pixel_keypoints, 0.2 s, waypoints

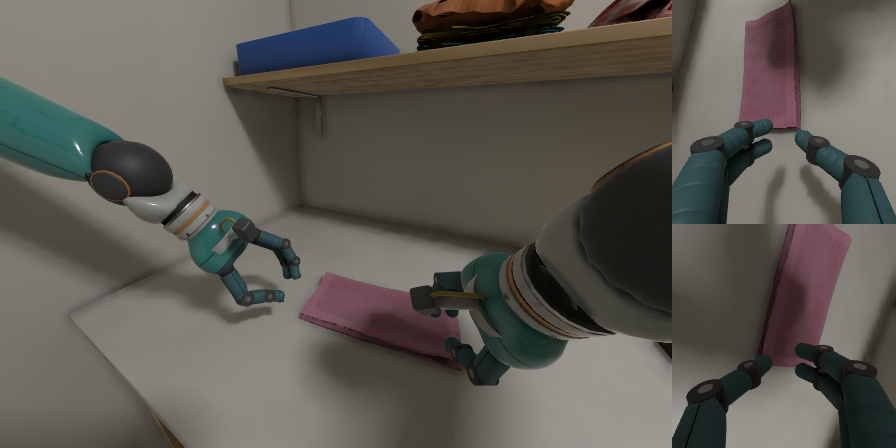R 143 129 282, -1 54 84, -1 -84 54, 23, tips 0 -21 145, 12 19 146, -12 19 146. L -86 95 362, 60 64 47, -37 75 -54, 22, tips 0 20 145, 12 -19 146, -12 -20 147. Base. Head 26 24. Camera 1075, 0 -91 -41

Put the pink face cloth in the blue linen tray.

R672592505615666494604618491t500500500i500500500m500501500 L380505514435597486450559498t500500500i500500500m500500500
